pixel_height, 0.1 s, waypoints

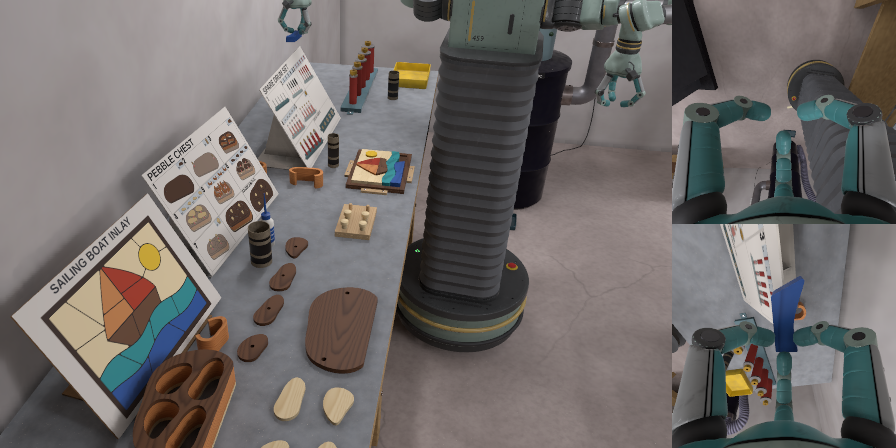R -132 658 2179, -2 100 0, -63 -1 77, 23, tips 0 -20 133, 18 10 133, -16 10 132. L 762 689 1627, 0 100 0, -93 0 -37, 33, tips 0 24 133, 21 -12 133, -21 -13 133. Base. Camera 981, 0 55 83, 100 0 0

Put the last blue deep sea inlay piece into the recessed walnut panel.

R312048296500502498486t500503498i498496498m501499499 L612103293500500500501t500501500i500500500m500500500 B500500500
